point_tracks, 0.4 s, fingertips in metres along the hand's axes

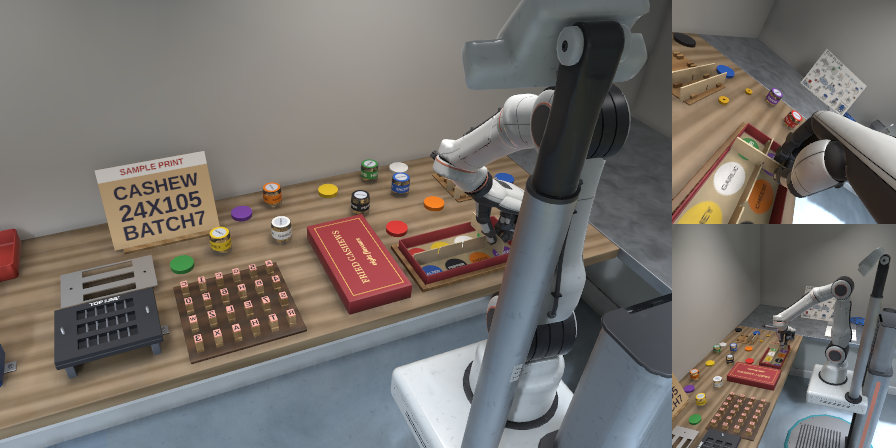R 381 30 1362, 6 79 60, 94 -26 24, 0, tips 21 58 176, 34 76 178, 9 76 177, -14 60 80, -31 60 72. Camera 914, 1 -79 -61
0: (500.4, 194.0, 1.289)
1: (491.2, 236.6, 1.359)
2: (498.5, 234.4, 1.364)
3 thumb: (0.021, 0.058, 0.176)
4 index: (0.034, 0.076, 0.178)
5 middle: (0.009, 0.076, 0.177)
6 ring: (-0.014, 0.060, 0.080)
7 little: (-0.031, 0.060, 0.072)

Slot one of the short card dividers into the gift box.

0: (501.2, 197.5, 1.290)
1: (491.3, 239.5, 1.361)
2: (498.6, 237.3, 1.366)
3 thumb: (0.024, 0.080, 0.167)
4 index: (0.031, 0.064, 0.173)
5 middle: (0.008, 0.066, 0.172)
6 ring: (-0.015, 0.060, 0.079)
